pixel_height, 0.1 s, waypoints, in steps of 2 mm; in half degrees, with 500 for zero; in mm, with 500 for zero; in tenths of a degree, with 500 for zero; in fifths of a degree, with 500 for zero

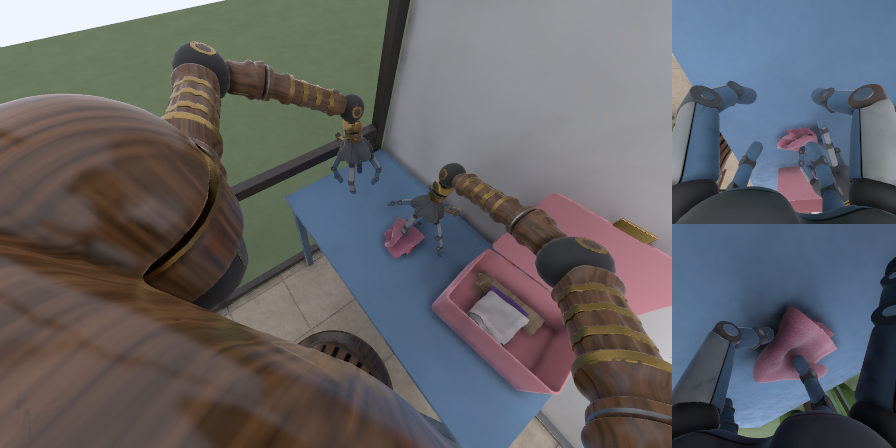R 311 859 503, -25 95 -18, -78 -31 -54, 46, tips 0 -33 179, 146 0 157, 0 33 179, -145 0 158. L 82 727 659, 12 98 -17, 23 14 96, 109, tips 0 64 179, 64 0 179, 0 -64 179, -64 0 179. Base. Head 35 58. Camera 1686, 0 85 53, 100 0 0

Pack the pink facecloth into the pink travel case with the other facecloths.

R411229413501500498496t500502499i499500501m500497499r500500500 L356179480500500500501t500500500i500500500m500500500r500500500 B500500500 E499500
